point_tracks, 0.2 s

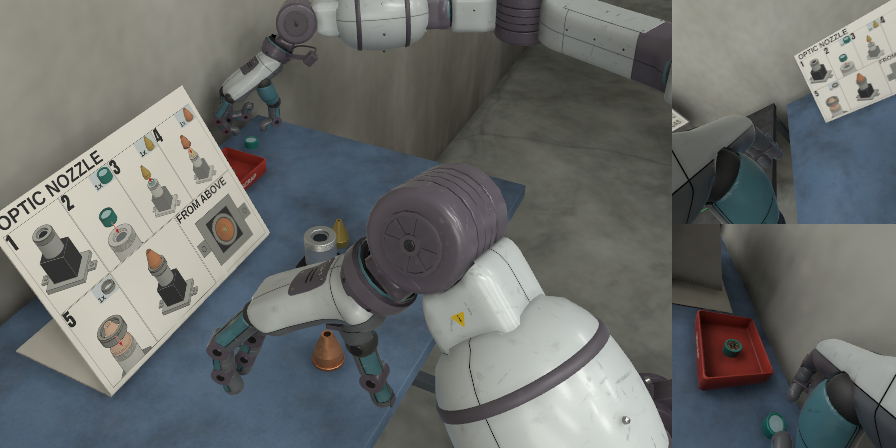R -181 -192 1633, 0 80 60, -95 18 -24, 24, tips 24 27 133, 25 88 135, 9 54 92. L -26 149 752, 3 79 61, 97 13 -21, 119, tips 21 14 152, 30 -130 154, 6 -130 154. Base. Camera 1674, -3 -79 -61
0: (244.2, 78.9, 1.561)
1: (258.4, 129.6, 1.638)
2: (238.0, 132.8, 1.628)
3: (0.024, 0.027, 0.133)
4: (0.025, 0.088, 0.135)
5: (0.009, 0.054, 0.092)
10: (301.2, 285.5, 0.679)
11: (378.8, 390.4, 0.738)
12: (239.6, 366.1, 0.767)
13: (0.021, 0.014, 0.152)
14: (0.030, -0.130, 0.154)
15: (0.006, -0.130, 0.154)
base: (0.000, 0.000, 0.000)

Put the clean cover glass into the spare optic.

0: (245.7, 86.9, 1.572)
1: (259.7, 136.8, 1.650)
2: (239.2, 140.1, 1.639)
3: (0.025, 0.027, 0.134)
4: (0.025, 0.089, 0.135)
5: (0.009, 0.054, 0.093)
10: (301.1, 285.8, 0.679)
11: (378.7, 390.6, 0.738)
12: (239.5, 366.3, 0.766)
